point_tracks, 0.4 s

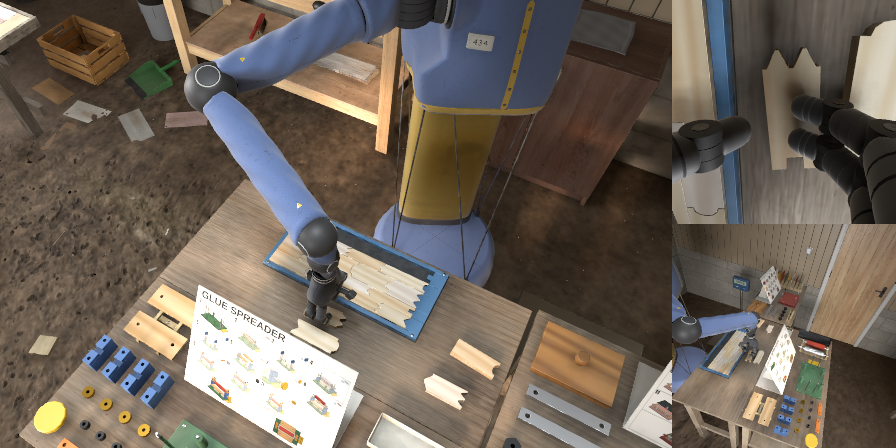R -26 229 1422, 1 58 81, -52 70 -49, 28, tips 0 -36 158, 15 15 176, -15 15 176. Base. Camera 1326, -1 -58 -81
0: (324.1, 285.9, 1.325)
1: (330.1, 300.4, 1.434)
2: (320.8, 314.2, 1.411)
3: (0.000, -0.036, 0.158)
4: (0.015, 0.015, 0.176)
5: (-0.015, 0.015, 0.176)
base: (0.000, 0.000, 0.000)

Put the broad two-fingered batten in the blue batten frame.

0: (323.9, 284.5, 1.319)
1: (330.6, 298.2, 1.430)
2: (320.1, 314.1, 1.403)
4: (0.015, 0.023, 0.179)
5: (-0.015, 0.020, 0.178)
